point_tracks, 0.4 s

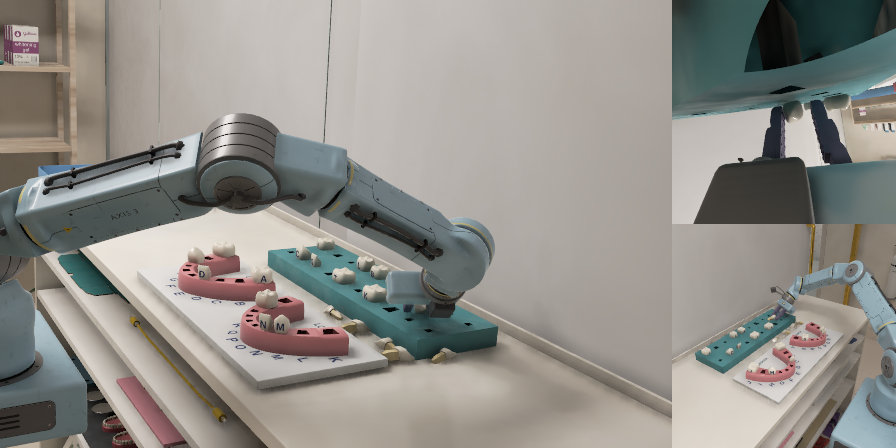R 144 126 1322, -12 44 89, -99 -3 -12, 27. Base. Camera 471, 6 -97 -23
0: (445.9, 274.2, 1.215)
1: (442.8, 304.7, 1.325)
2: (413.1, 304.1, 1.319)
base: (0.000, 0.000, 0.000)

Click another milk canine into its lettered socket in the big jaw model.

0: (446.1, 274.1, 1.215)
1: (434.8, 304.5, 1.323)
2: (421.4, 304.2, 1.320)
